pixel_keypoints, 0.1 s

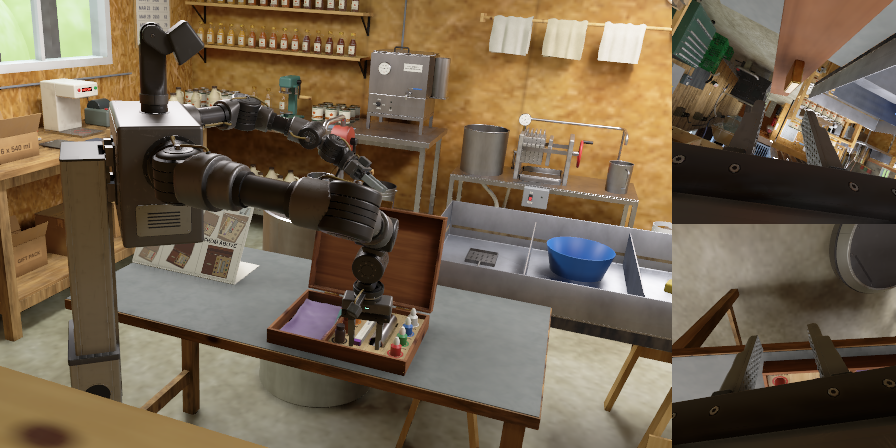R 67 276 1479, -5 91 40, -98 -12 15, 50. L 142 -111 2003, 74 64 -21, 32 -6 95, 41. Base. Camera 924, 6 -94 -32

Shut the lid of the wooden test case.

R531608500 L516411502547446502542446502 B500500500
